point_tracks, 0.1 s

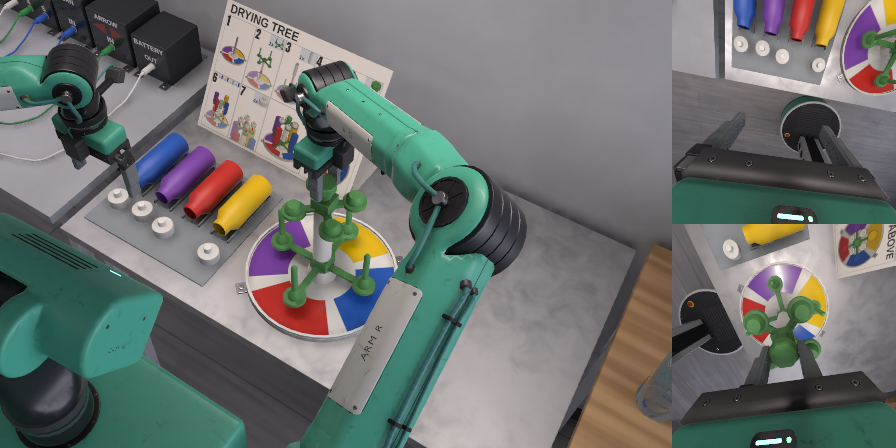R -18 -66 1169, -3 63 77, 61 -60 52, 38. L -383 -82 1146, -2 62 78, 86 41 -31, 110. Base. Camera 1141, 4 -62 -78
0: (325.8, 132.6, 1.076)
1: (313.4, 194.3, 1.154)
2: (334.6, 174.8, 1.184)
10: (86.0, 120.7, 1.053)
11: (134.9, 189.4, 1.126)
12: (76.0, 158.8, 1.166)
base: (0.000, 0.000, 0.000)

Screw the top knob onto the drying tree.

0: (326.0, 132.4, 1.077)
1: (311.1, 196.5, 1.151)
2: (337.1, 172.6, 1.188)
10: (86.0, 120.7, 1.053)
11: (134.8, 189.4, 1.127)
12: (76.0, 158.8, 1.167)
